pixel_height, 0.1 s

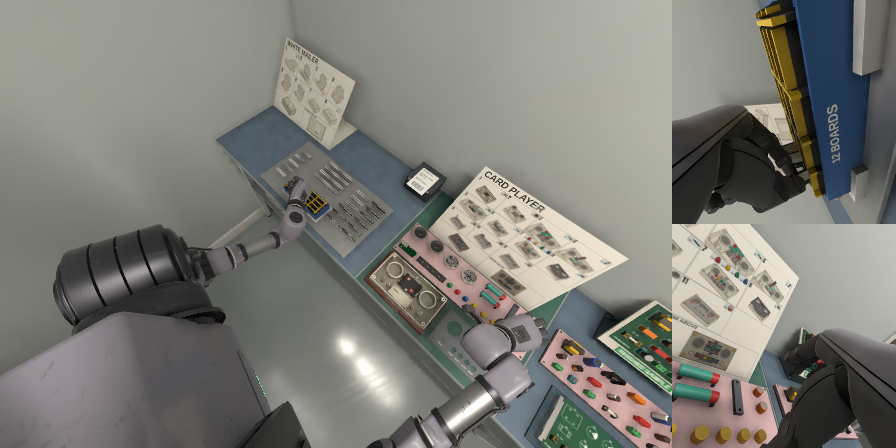R 488 731 31, 39 92 3, 89 -38 26, 96, tips 15 -12 123, 26 105 124, 5 106 125, -16 106 122, -40 102 103. L -171 781 534, -60 36 72, -77 2 -64, 0, tips 23 -38 125, 21 -53 124, 5 -36 73, -11 -33 67, -26 -32 63. Base. Camera 869, 0 90 43, 100 0 0

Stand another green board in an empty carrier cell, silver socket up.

R509324138 L291185086500500500500t500493498i500506498m500501500r500500500l500500499
